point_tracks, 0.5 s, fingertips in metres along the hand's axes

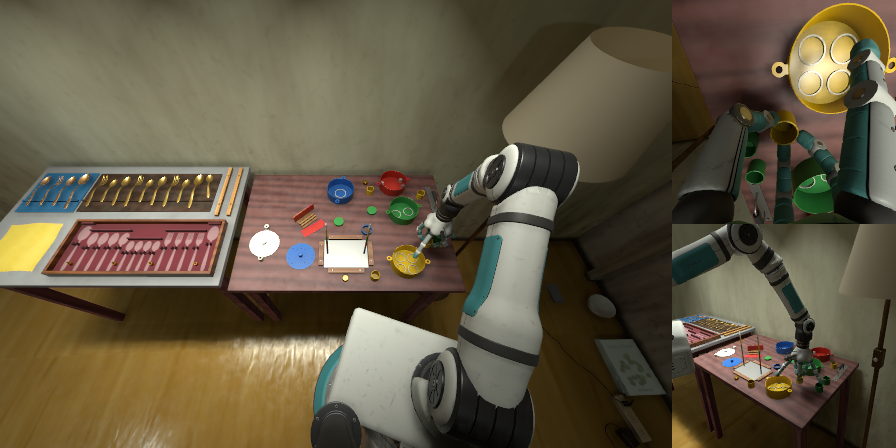R 374 65 1005, -5 61 79, -48 -71 52, 31, tips 0 -23 146, 102 -33 138, 14 19 147, -14 19 147, -99 -32 140. Base. Camera 968, 0 -54 -84
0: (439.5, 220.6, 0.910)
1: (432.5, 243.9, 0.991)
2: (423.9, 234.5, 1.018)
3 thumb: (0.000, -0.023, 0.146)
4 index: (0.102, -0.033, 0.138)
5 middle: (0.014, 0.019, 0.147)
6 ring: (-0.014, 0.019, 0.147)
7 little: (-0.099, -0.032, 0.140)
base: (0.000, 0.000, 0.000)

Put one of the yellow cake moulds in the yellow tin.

0: (424.3, 232.7, 0.858)
1: (413.6, 255.6, 0.940)
2: (409.8, 247.6, 0.961)
3 thumb: (0.000, -0.018, 0.144)
4 index: (0.094, -0.030, 0.143)
5 middle: (0.011, 0.015, 0.145)
6 ring: (-0.011, 0.015, 0.145)
7 little: (-0.102, -0.033, 0.138)
